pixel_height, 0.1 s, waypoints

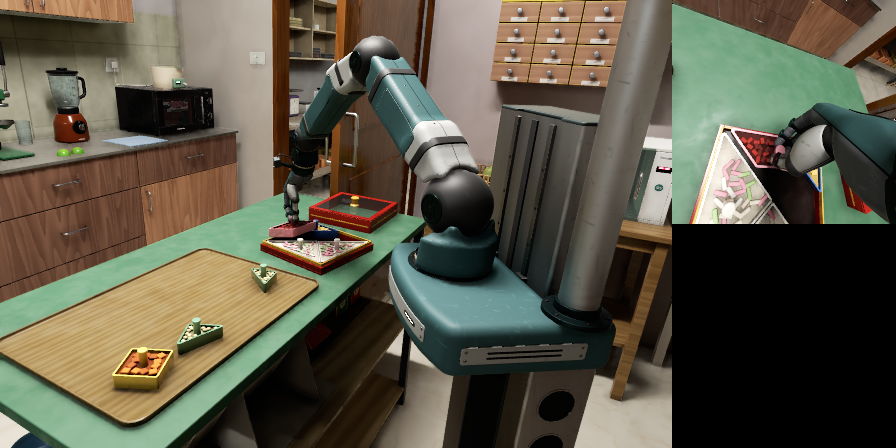R -104 432 1233, 8 94 -33, -35 34 87, 6, tips 16 36 124, 22 61 125, 4 53 125. Base. Camera 519, 1 34 94, 100 -4 0

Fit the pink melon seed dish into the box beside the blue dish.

R293218083500500501494t501511497i499491497m500497499 B500500500
